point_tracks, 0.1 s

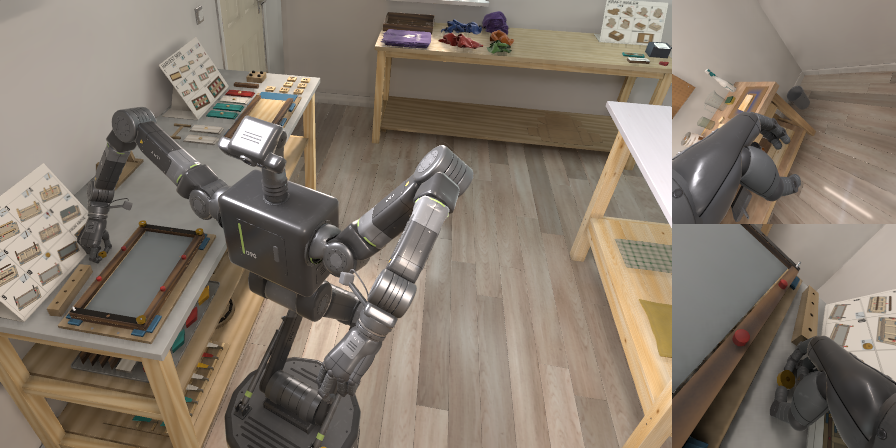R -778 113 1663, -1 79 61, -20 60 -77, 10, tips 18 29 106, 18 64 107, 6 45 63, -10 40 57, -22 41 51. L 10 313 975, -2 79 62, 75 -40 53, 46, tips 15 -16 124, 24 -77 125, 6 -77 125, -10 -40 66, -22 -39 60. Base. Camera 1119, 1 -79 -62
0: (91.8, 228.6, 1.589)
1: (104.6, 253.8, 1.674)
2: (99.5, 259.7, 1.651)
3: (0.018, 0.029, 0.106)
4: (0.018, 0.064, 0.107)
5: (0.006, 0.045, 0.063)
6: (-0.010, 0.040, 0.057)
7: (-0.022, 0.041, 0.051)
10: (341.5, 343.9, 0.901)
11: (352.4, 373.3, 0.993)
12: (327.3, 392.5, 0.958)
13: (0.015, -0.016, 0.124)
14: (0.024, -0.077, 0.125)
15: (0.006, -0.077, 0.125)
16: (-0.010, -0.040, 0.066)
17: (-0.022, -0.039, 0.060)
base: (0.000, 0.000, 0.000)

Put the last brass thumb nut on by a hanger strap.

0: (92.0, 229.1, 1.590)
1: (104.0, 255.2, 1.672)
2: (100.7, 259.1, 1.656)
3: (0.018, 0.031, 0.105)
4: (0.019, 0.060, 0.106)
6: (-0.011, 0.039, 0.058)
7: (-0.021, 0.040, 0.052)
10: (341.4, 343.8, 0.901)
11: (352.3, 373.3, 0.993)
12: (327.2, 392.4, 0.958)
14: (0.024, -0.076, 0.125)
17: (-0.021, -0.039, 0.059)
